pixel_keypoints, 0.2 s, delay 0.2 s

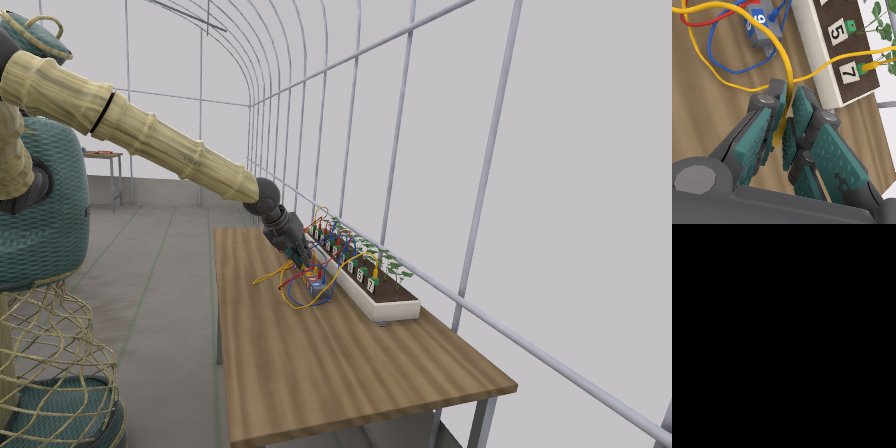R -88 90 938, 35 65 67, 93 -18 -31, 10. Base. Camera 498, 10 -97 -23

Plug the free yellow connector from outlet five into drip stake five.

R450498570474528568479527567 B500500500
